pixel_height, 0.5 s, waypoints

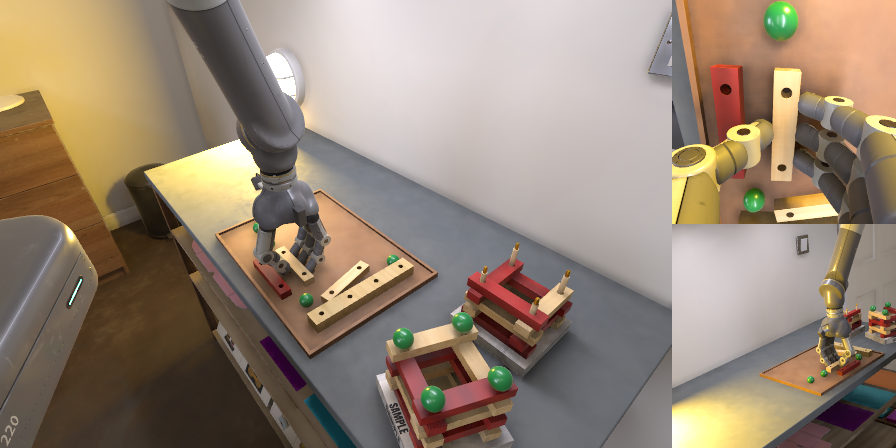R -116 501 559, 0 100 0, 81 0 58, 18, tips 0 -21 176, 30 20 178, 0 20 178, -30 20 178. Base. Camera 531, -4 60 80, 100 6 0

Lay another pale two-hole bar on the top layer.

R294248058500500500485t500512495i500495498m500495498r500493498 B500500500
